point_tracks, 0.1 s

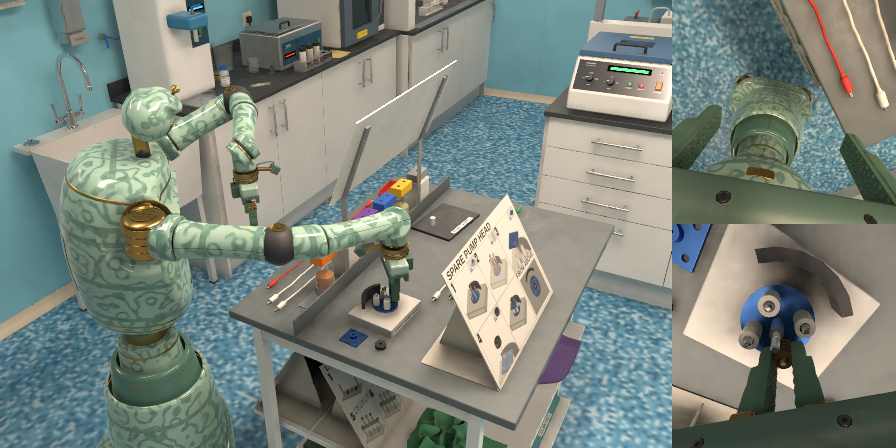R 149 179 1627, 4 87 49, -15 -48 86, 15. L -239 -16 1790, 4 87 49, 26 47 -84, 110. Base. Camera 1030, -4 -87 -49
0: (393.4, 253.2, 1.568)
1: (394.9, 296.7, 1.612)
2: (391.7, 288.9, 1.642)
10: (245.7, 179.0, 1.731)
11: (253.8, 228.4, 1.735)
12: (247.1, 207.1, 1.845)
base: (0.000, 0.000, 0.000)

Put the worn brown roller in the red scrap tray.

0: (393.2, 246.9, 1.559)
1: (394.5, 290.3, 1.605)
2: (391.8, 283.6, 1.631)
10: (245.7, 179.0, 1.730)
11: (253.7, 228.4, 1.735)
12: (247.1, 207.1, 1.845)
